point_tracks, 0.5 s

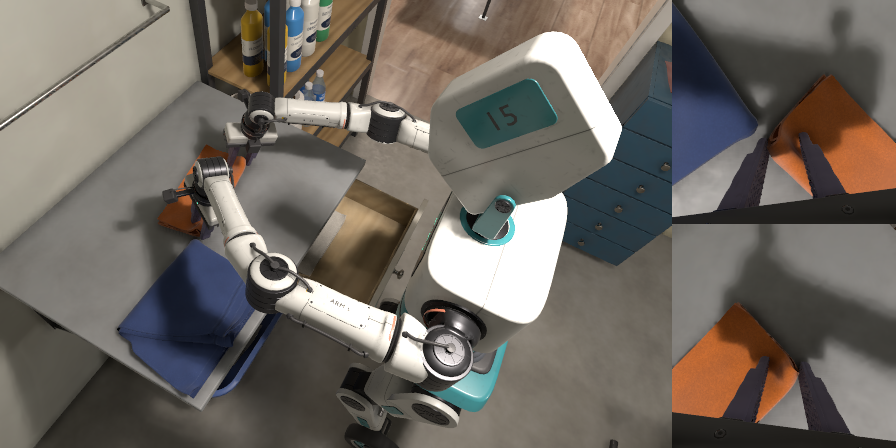R -275 -179 1294, -39 37 85, 88 -12 45, 40. L -346 7 1163, -34 44 83, -53 -82 22, 41. Base. Camera 1201, 12 -54 -83
0: (247.8, 137.8, 1.193)
1: (228.0, 160.6, 1.281)
2: (248.6, 159.4, 1.308)
10: (204.3, 203.3, 1.063)
11: (194.3, 216.2, 1.170)
12: (205.2, 235.6, 1.156)
base: (0.000, 0.000, 0.000)

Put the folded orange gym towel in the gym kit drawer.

0: (245.2, 138.8, 1.193)
1: (227.6, 161.4, 1.283)
2: (244.2, 160.4, 1.305)
10: (203.3, 201.8, 1.069)
11: (194.1, 216.7, 1.173)
12: (202.8, 232.2, 1.162)
